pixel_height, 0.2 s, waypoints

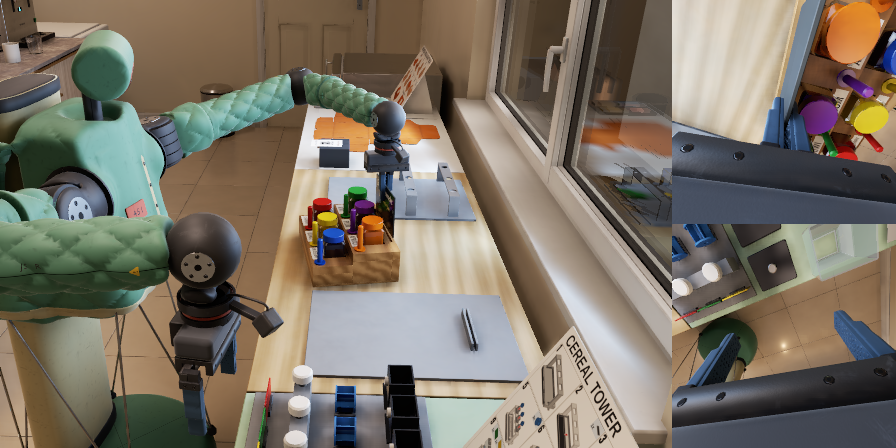R -148 569 685, 0 100 0, -17 0 -99, 110. L 142 685 1627, 1 100 -5, -99 0 -16, 3. Base. Camera 860, 1 43 90, 100 -2 0

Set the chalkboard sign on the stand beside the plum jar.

R213392292500500500500 L382196173501501501497 B500500500
